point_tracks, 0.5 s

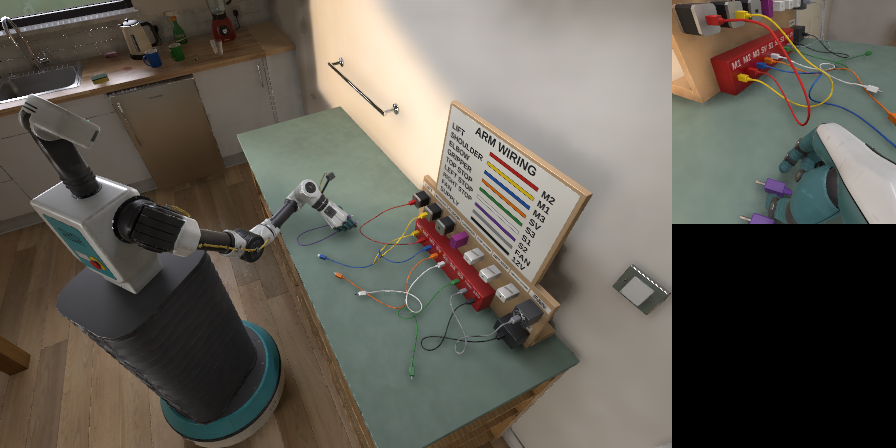R 61 -8 1415, 56 32 77, 51 60 -62, 15, tips 15 26 124, 15 68 125, 7 43 74, -10 41 66, -21 39 59. Base. Camera 1039, -6 -69 -72
0: (333.5, 210.5, 1.323)
1: (348.2, 218.5, 1.425)
2: (352.9, 223.7, 1.404)
3: (0.015, 0.026, 0.124)
4: (0.015, 0.068, 0.125)
5: (0.007, 0.043, 0.074)
6: (-0.010, 0.041, 0.066)
7: (-0.021, 0.039, 0.059)
base: (0.000, 0.000, 0.000)

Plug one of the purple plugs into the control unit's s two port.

0: (333.9, 212.1, 1.329)
1: (348.8, 220.2, 1.431)
2: (353.0, 224.8, 1.412)
3: (0.015, 0.031, 0.124)
4: (0.015, 0.063, 0.125)
5: (0.006, 0.043, 0.074)
6: (-0.010, 0.041, 0.065)
7: (-0.021, 0.040, 0.059)
